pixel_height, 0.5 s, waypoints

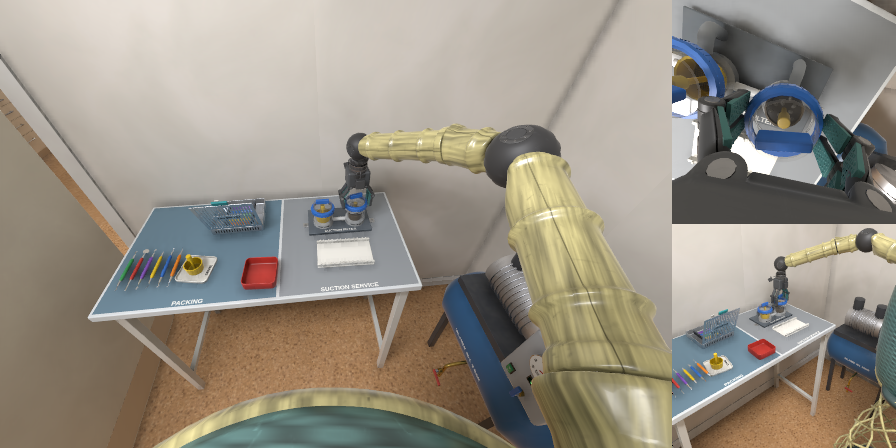R 76 647 806, 0 100 0, 98 0 17, 90. Camera 753, 0 69 73, 100 0 0

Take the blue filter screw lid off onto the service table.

R345190175500500500491
